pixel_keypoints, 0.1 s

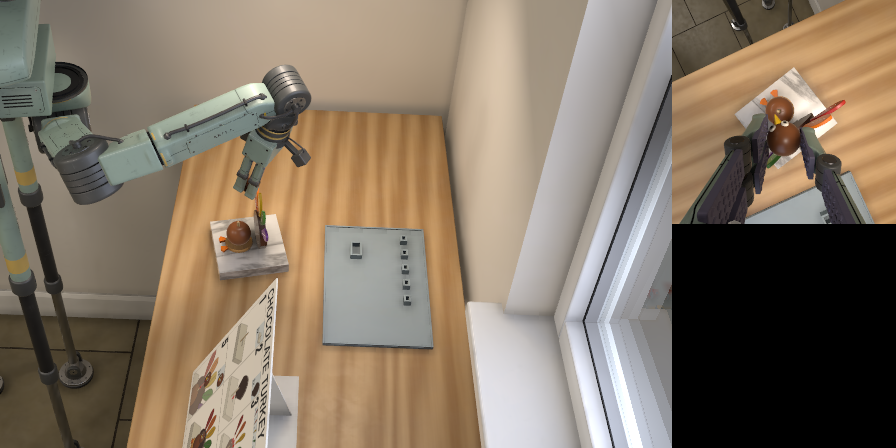R -162 -83 1779, -31 59 74, 43 -60 67, 29. Base. Camera 1377, 5 -72 -69

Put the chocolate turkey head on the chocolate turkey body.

R425381511405454509412434507
